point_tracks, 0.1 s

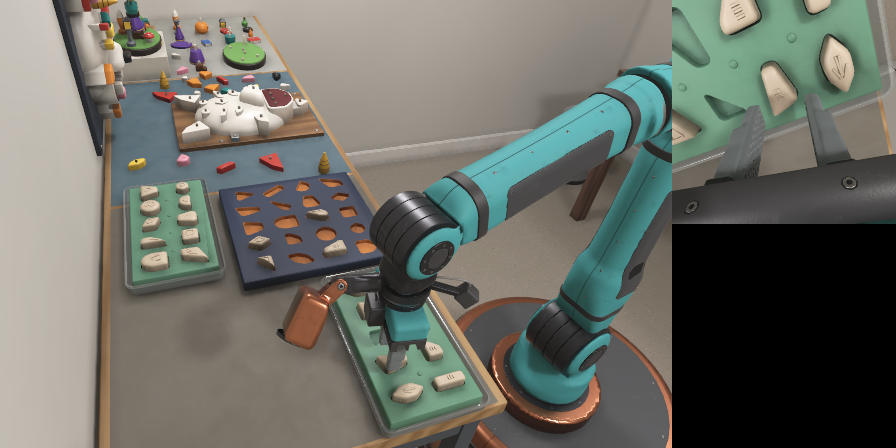R 80 185 729, -6 77 64, 15 64 -76, 34. Base. Camera 673, 6 -77 -64
0: (400.8, 293.6, 0.652)
1: (385.1, 334.1, 0.749)
2: (393.7, 364.7, 0.709)
base: (0.000, 0.000, 0.000)

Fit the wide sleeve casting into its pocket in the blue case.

0: (398.4, 300.8, 0.664)
1: (383.3, 339.8, 0.761)
2: (391.6, 370.2, 0.720)
